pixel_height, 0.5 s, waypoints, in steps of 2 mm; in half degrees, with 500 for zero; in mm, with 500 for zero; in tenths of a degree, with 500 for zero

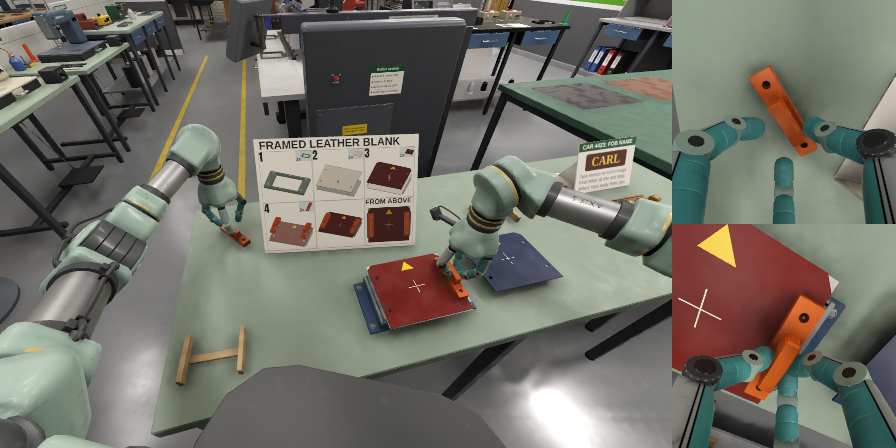R 271 500 366, -4 100 -2, 98 4 21, 7, tips 0 -18 146, 6 6 143, -5 6 145. L -297 516 543, 0 100 1, 62 0 78, 38, tips 0 27 147, 23 -14 147, -23 -14 147. Base. Camera 1425, 0 69 72, 100 0 0

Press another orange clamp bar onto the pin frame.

R453273458499499499497t500519490i484488487m520485484 L231229441500500499487t500492500i495504500m506504500 B500501500
